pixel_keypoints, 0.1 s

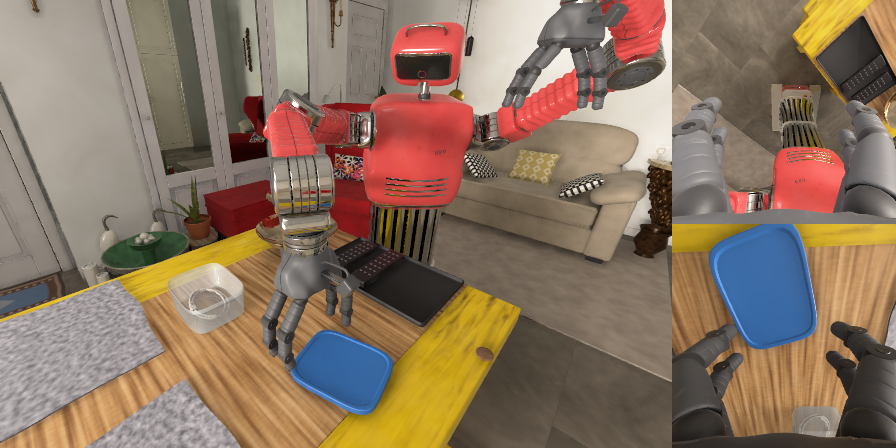R -37 167 468, 2 92 40, -69 30 -65, 99, tips 19 -57 147, 18 58 147, -18 57 147, -18 -57 147. L 407 -231 570, -2 91 42, -100 0 -3, 126, tips 18 74 147, 18 -74 147, -18 -74 147, -18 74 147. Camera 410, 1 -91 -43

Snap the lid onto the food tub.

R472558503501635492445692492t500500500i500500500m500500500r500499500 L735204500
